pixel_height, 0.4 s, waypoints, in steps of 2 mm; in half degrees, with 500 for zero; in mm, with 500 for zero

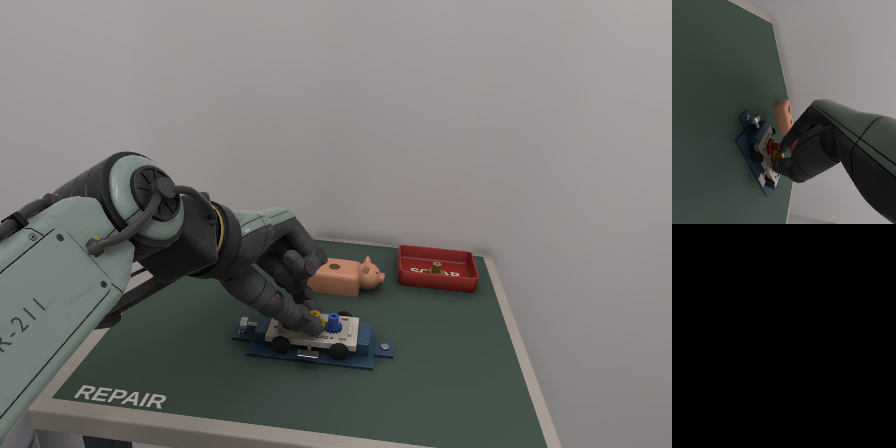R -9 329 457, 65 75 7, -1 -9 100, 2, tips 19 40 149, 22 69 151, 8 53 81, -14 50 71. Camera 1173, 3 43 90, 100 -6 0

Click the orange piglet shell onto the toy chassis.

R310290436500500500512t500491499i498511499m500500502r500499505
